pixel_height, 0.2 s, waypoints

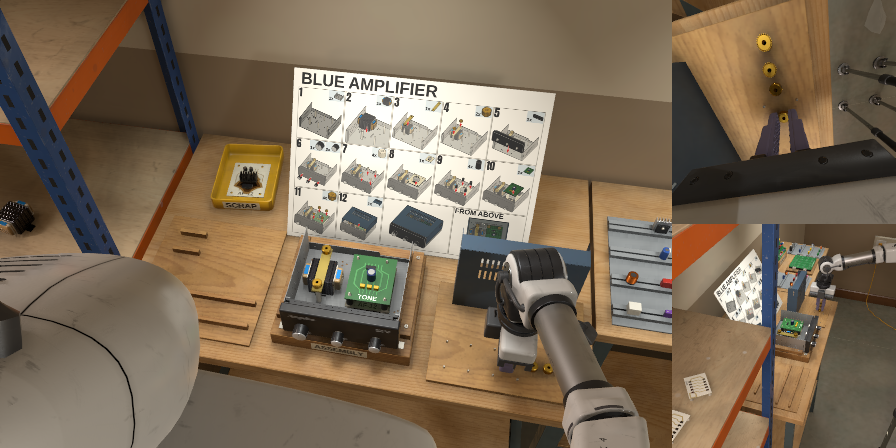R 220 932 490, 0 100 0, -21 0 -98, 14. Base. Camera 961, -3 77 63, 100 4 0

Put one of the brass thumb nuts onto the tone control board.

R507358030500501500494
